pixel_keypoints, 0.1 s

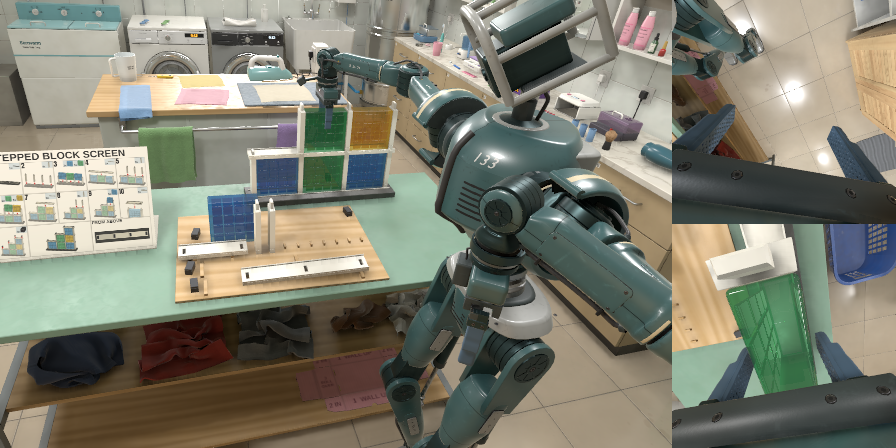R -38 -350 1612, -7 84 53, -27 -53 80, 72. L 200 151 694, -7 84 54, -35 48 -80, 110. Base. Camera 855, 7 -84 -53

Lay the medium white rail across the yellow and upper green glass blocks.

R490293500 L655555500 B500500500
